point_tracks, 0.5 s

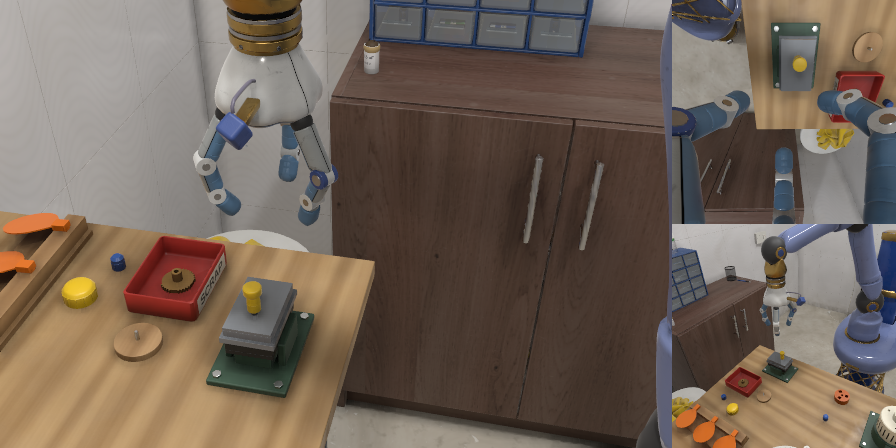R -56 -30 714, 0 80 60, -73 -40 55, 66, tips 0 -41 147, 35 20 147, -36 21 146. Camera 600, -1 -80 -60
0: (267.1, 73.0, 0.642)
1: (307.3, 209.5, 0.691)
2: (243.5, 174.2, 0.738)
3: (0.000, -0.041, 0.147)
4: (0.035, 0.020, 0.147)
5: (-0.036, 0.021, 0.146)

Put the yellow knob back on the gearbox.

0: (333.1, 13.7, 0.661)
1: (368.6, 150.7, 0.709)
2: (302.2, 120.2, 0.757)
4: (0.035, 0.020, 0.146)
5: (-0.035, 0.021, 0.146)
